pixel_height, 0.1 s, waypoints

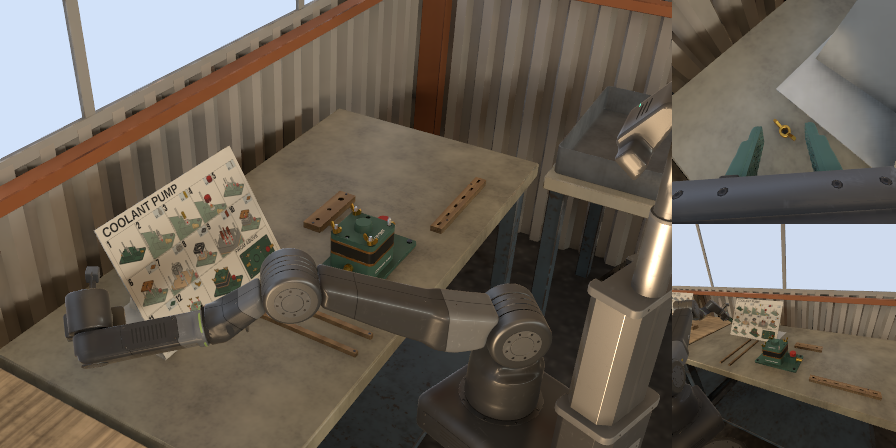R -461 1113 1274, -17 76 62, 97 0 25, 44. Base. Camera 1169, 1 55 83, 100 -1 0

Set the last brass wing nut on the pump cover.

R100337031498500500500 B500501500
